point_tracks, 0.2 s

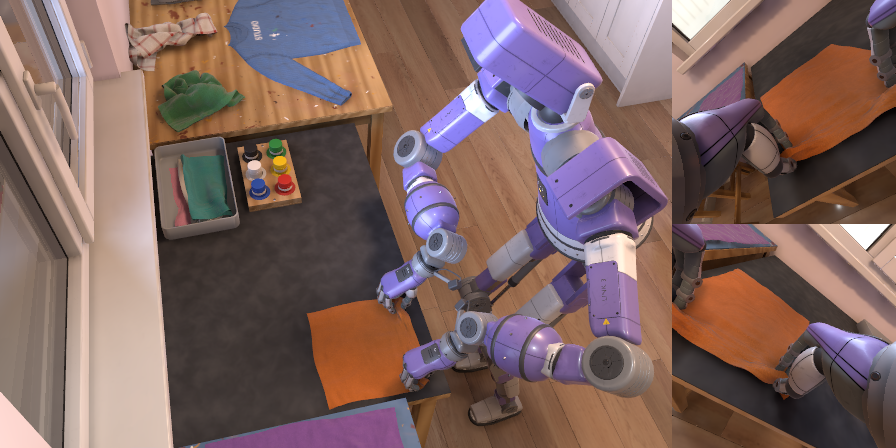R 145 200 1624, -1 63 78, -98 16 -15, 8, tips 16 31 124, 21 55 126, 4 54 125, -13 57 121. L 181 339 1512, -2 63 78, 98 -16 15, 14, tips 15 -25 125, 21 -54 125, 4 -54 125, -13 -56 122. Base. Camera 1392, -1 -63 -78
0: (399.4, 277.8, 1.531)
1: (400.7, 305.0, 1.626)
2: (389.6, 307.0, 1.622)
3: (0.016, 0.031, 0.124)
4: (0.021, 0.055, 0.126)
5: (0.004, 0.054, 0.125)
6: (-0.013, 0.057, 0.121)
10: (422.1, 348.5, 1.418)
11: (423.1, 373.0, 1.514)
12: (408.4, 375.9, 1.509)
13: (0.015, -0.025, 0.125)
14: (0.021, -0.054, 0.125)
15: (0.004, -0.054, 0.125)
16: (-0.013, -0.056, 0.122)
base: (0.000, 0.000, 0.000)

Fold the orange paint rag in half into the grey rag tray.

0: (399.0, 278.4, 1.533)
1: (398.6, 305.7, 1.627)
2: (390.6, 307.2, 1.624)
3: (0.018, 0.047, 0.121)
5: (0.004, 0.055, 0.126)
6: (-0.013, 0.056, 0.121)
10: (422.1, 349.4, 1.420)
11: (420.1, 374.4, 1.515)
12: (411.6, 376.1, 1.512)
13: (0.018, -0.038, 0.124)
14: (0.021, -0.055, 0.125)
